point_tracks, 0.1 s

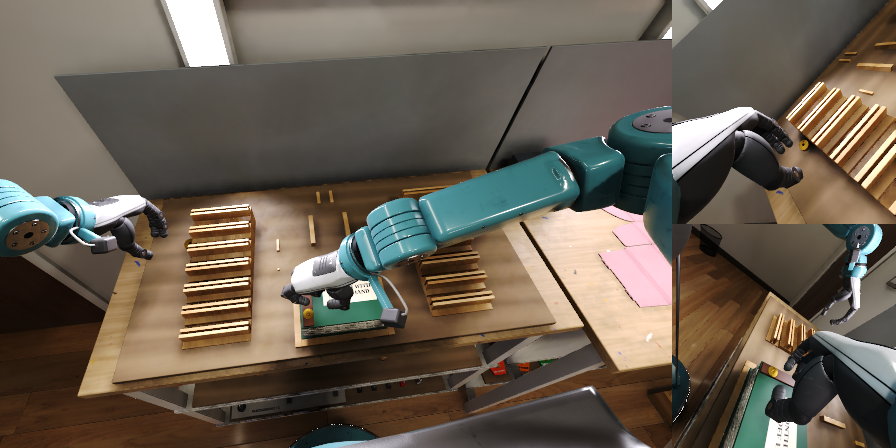R -29 136 516, 0 63 77, -99 -10 8, 15, tips 17 26 106, 17 68 108, 6 44 74. L -336 33 561, 7 62 78, -7 78 -62, 32, tips 15 -23 124, 24 -70 125, 6 -70 125. Base. Head -12 52. Camera 1382, 0 -62 -79
0: (314.4, 266.5, 0.423)
1: (328.3, 305.2, 0.515)
2: (307.6, 302.5, 0.518)
3: (0.017, 0.026, 0.106)
4: (0.017, 0.068, 0.108)
5: (0.006, 0.044, 0.074)
10: (109.0, 195.6, 0.467)
11: (144.8, 253.0, 0.545)
12: (157.4, 229.6, 0.577)
13: (0.015, -0.023, 0.124)
14: (0.024, -0.070, 0.125)
15: (0.006, -0.070, 0.125)
base: (0.000, 0.000, 0.000)
head: (-0.206, 0.907)

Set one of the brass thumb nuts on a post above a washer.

0: (350.8, 250.8, 0.418)
1: (358.4, 292.2, 0.510)
2: (337.1, 289.4, 0.513)
10: (128.9, 196.1, 0.502)
11: (162.1, 249.2, 0.581)
12: (169.7, 227.2, 0.613)
14: (0.024, -0.071, 0.125)
15: (0.007, -0.070, 0.125)
head: (-0.208, 0.906)
